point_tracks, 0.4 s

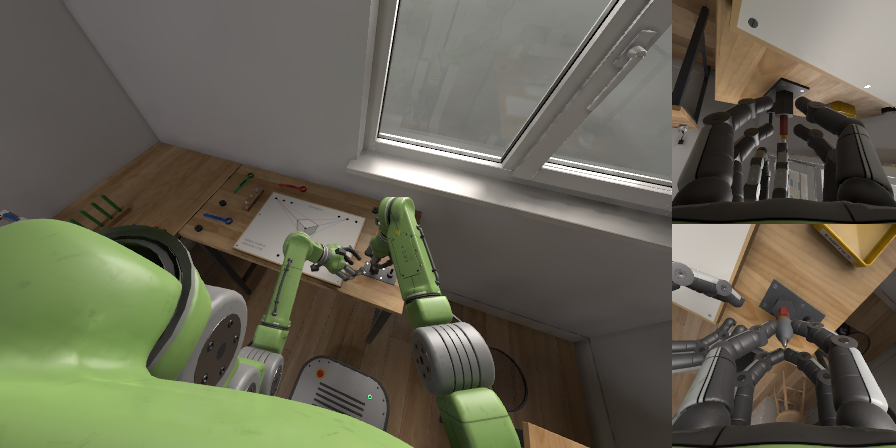R 148 123 763, 0 59 81, 97 -20 15, 11, tips 19 -13 146, 18 14 146, -18 5 145, -18 -5 145. L 69 145 802, 70 33 64, -16 -80 58, 24, tips 18 20 146, 18 -20 146, -18 -20 146, -18 20 146. Base. Camera 807, 0 -59 -81
0: (386.1, 240.9, 0.667)
1: (375.2, 261.0, 0.761)
2: (384.0, 258.9, 0.766)
3: (0.019, -0.013, 0.146)
4: (0.018, 0.014, 0.146)
5: (-0.018, 0.005, 0.145)
6: (-0.018, -0.005, 0.145)
10: (330.3, 256.6, 0.725)
11: (353.3, 259.0, 0.814)
12: (356.0, 270.3, 0.789)
13: (0.018, 0.020, 0.146)
14: (0.018, -0.020, 0.146)
15: (-0.018, -0.020, 0.146)
16: (-0.018, 0.020, 0.146)
base: (0.000, 0.000, 0.000)

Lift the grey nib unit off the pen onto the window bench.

0: (389.6, 241.6, 0.640)
1: (379.4, 261.9, 0.735)
2: (385.3, 260.5, 0.738)
3: (0.019, 0.013, 0.132)
4: (0.018, -0.023, 0.123)
5: (-0.018, -0.028, 0.122)
6: (-0.018, 0.028, 0.122)
10: (330.3, 256.6, 0.725)
11: (353.3, 259.0, 0.814)
12: (356.0, 270.4, 0.789)
